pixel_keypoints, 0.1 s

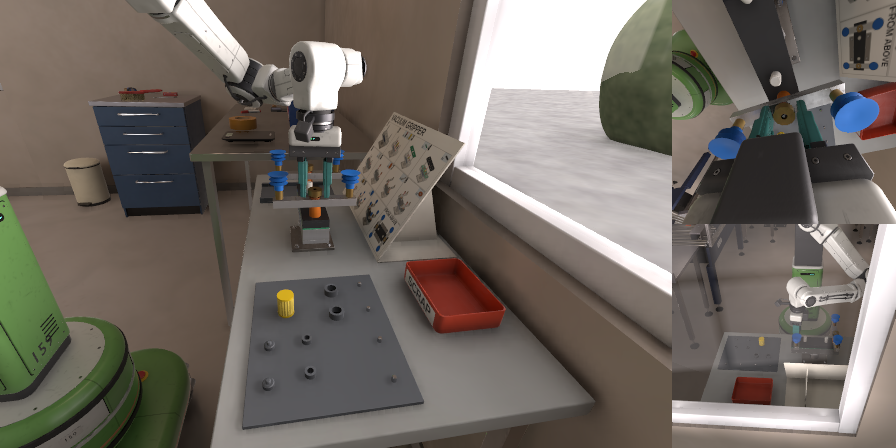R -42 -69 644, -3 89 45, 100 2 4, 36. Base. Camera 395, 3 -89 -45

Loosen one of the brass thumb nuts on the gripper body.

R479357500463447500494448499 B500500500
